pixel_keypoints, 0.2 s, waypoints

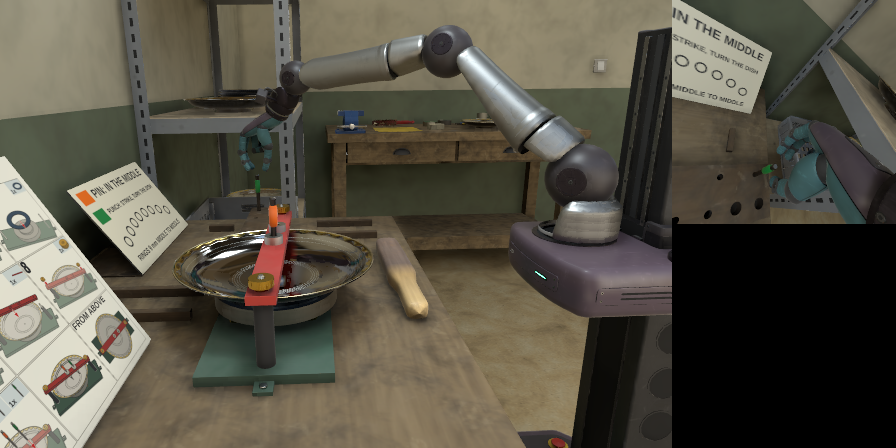R -197 -147 1211, 1 96 27, -89 -11 44, 32, tips 15 23 125, 23 71 126, 6 70 125, -10 40 66, -21 39 60. Base. Camera 1147, -1 -96 -28

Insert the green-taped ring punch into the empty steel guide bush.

R418340504429414504412411504t500499499i500500500m500500500r500500499l500500500 B500500500
